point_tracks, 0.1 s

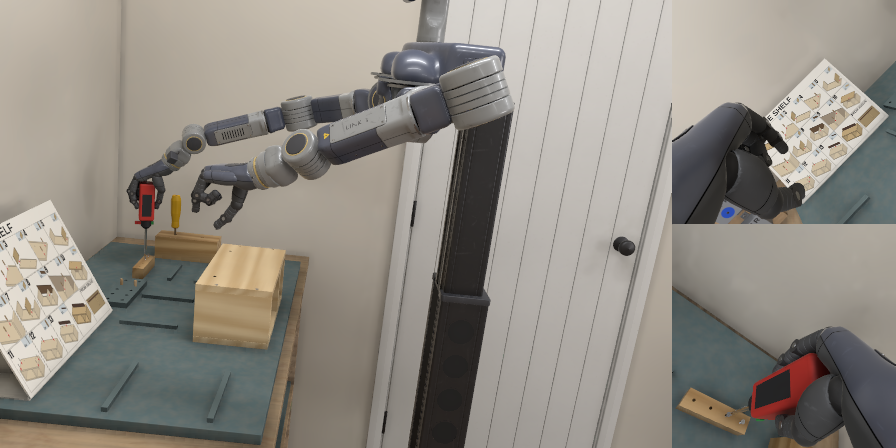R -537 -54 1824, -16 94 29, -99 -17 0, 35, tips 1 21 122, 24 67 125, 6 74 127, -13 65 123, -28 64 110. L -237 -18 1196, -49 80 34, 80 57 -18, 22, tips 15 -21 124, 15 -73 125, 7 -43 74, -10 -40 66, -21 -39 59. Base. Camera 678, 10 -96 -25
0: (148.0, 162.5, 1.789)
1: (154.2, 205.4, 1.824)
2: (135.0, 202.1, 1.824)
3: (0.001, 0.021, 0.122)
4: (0.024, 0.067, 0.125)
5: (0.006, 0.074, 0.127)
6: (-0.013, 0.065, 0.123)
7: (-0.028, 0.064, 0.110)
10: (235.5, 158.9, 1.155)
11: (215.7, 219.6, 1.192)
12: (198.3, 206.7, 1.199)
13: (0.015, -0.021, 0.124)
14: (0.015, -0.073, 0.125)
15: (0.007, -0.043, 0.074)
16: (-0.010, -0.040, 0.066)
17: (-0.021, -0.039, 0.059)
base: (0.000, 0.000, 0.000)

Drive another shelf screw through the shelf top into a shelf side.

0: (148.5, 164.8, 1.789)
1: (152.3, 207.3, 1.824)
2: (138.3, 204.9, 1.824)
3: (0.007, 0.038, 0.120)
4: (0.021, 0.056, 0.122)
5: (0.005, 0.064, 0.124)
6: (-0.013, 0.065, 0.122)
10: (235.6, 159.0, 1.155)
11: (215.9, 219.7, 1.192)
12: (198.3, 206.8, 1.199)
13: (0.015, -0.020, 0.124)
17: (-0.021, -0.039, 0.060)
